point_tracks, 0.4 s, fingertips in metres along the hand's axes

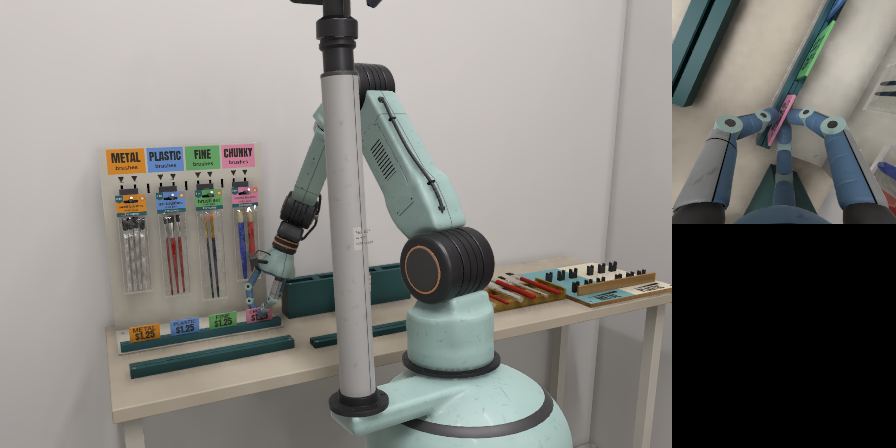R -180 200 1314, -37 93 6, -40 -22 89, 11, tips 0 -16 147, 11 7 146, -10 6 147. Base. Camera 1410, -1 -98 -20
0: (277.6, 260.7, 1.307)
1: (260.9, 309.8, 1.301)
2: (257.3, 305.2, 1.328)
3 thumb: (0.000, -0.016, 0.147)
4 index: (0.011, 0.007, 0.146)
5 middle: (-0.010, 0.006, 0.147)
base: (0.000, 0.000, 0.000)

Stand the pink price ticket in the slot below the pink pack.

0: (278.0, 258.6, 1.306)
1: (261.7, 308.3, 1.297)
2: (257.2, 302.6, 1.330)
3 thumb: (0.000, -0.019, 0.147)
4 index: (0.017, 0.010, 0.146)
5 middle: (-0.017, 0.010, 0.147)
